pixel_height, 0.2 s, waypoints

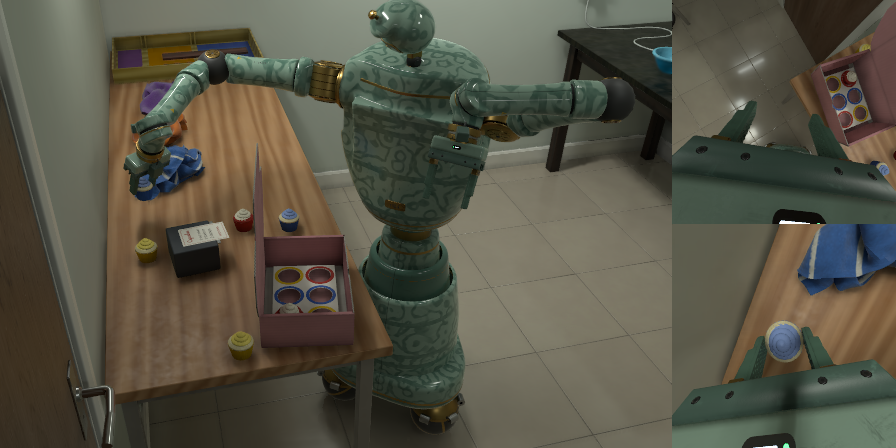R -503 972 1623, -31 92 25, 65 2 76, 49. L 239 778 1260, -24 86 -44, -88 0 47, 74. Base. Camera 1083, 1 56 83, 100 -1 0

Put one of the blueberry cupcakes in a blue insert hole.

R159176144501485499499 L445197304500500500500 B500500500
